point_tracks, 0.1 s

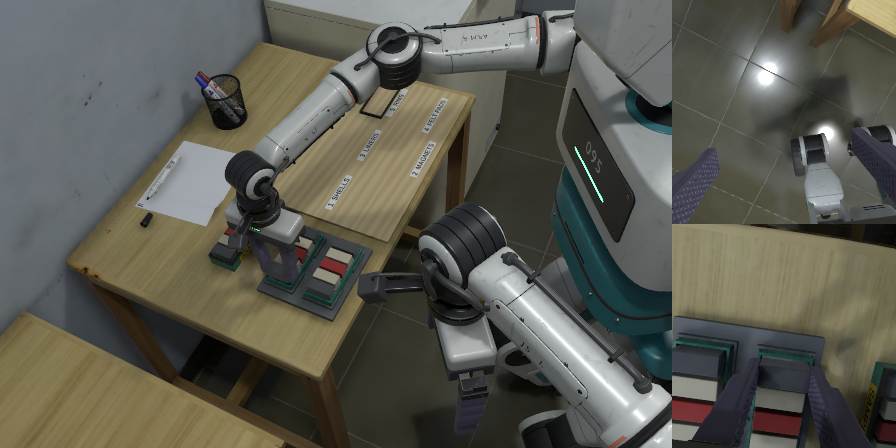R -105 83 1196, 10 61 78, -88 -31 36, 46. L 139 176 782, 10 61 79, -13 -78 62, 128. Base. Camera 1036, -10 -61 -79
0: (266.2, 228.9, 1.102)
1: (293.8, 274.2, 1.184)
2: (263.2, 262.2, 1.208)
10: (454.3, 320.2, 0.687)
11: (436.0, 316.0, 0.827)
12: (465.8, 428.5, 0.736)
base: (0.000, 0.000, 0.000)

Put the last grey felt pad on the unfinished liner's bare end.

0: (267.0, 231.3, 1.107)
1: (293.9, 276.1, 1.190)
2: (264.3, 264.5, 1.213)
